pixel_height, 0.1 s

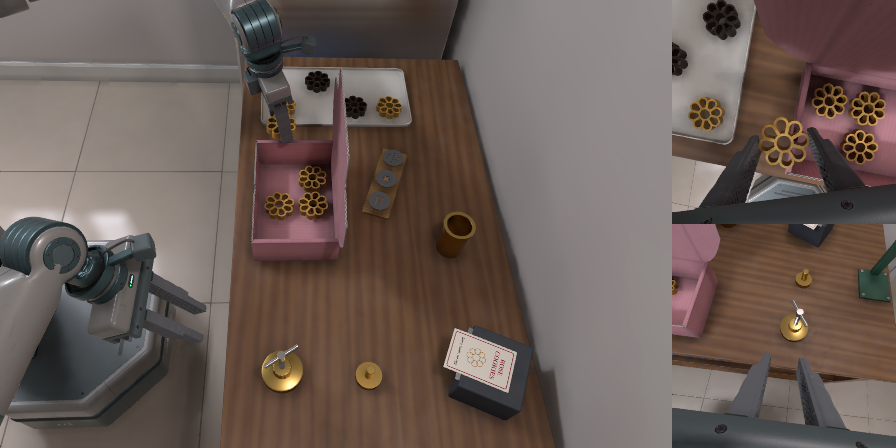R -166 758 293, 50 86 2, 4 0 -100, 35. L -64 836 773, 13 99 6, 38 0 -93, 63. Base. Camera 949, 5 85 53, 100 -6 0

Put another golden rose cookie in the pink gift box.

R193321191 L280141113500474500498 B500500500
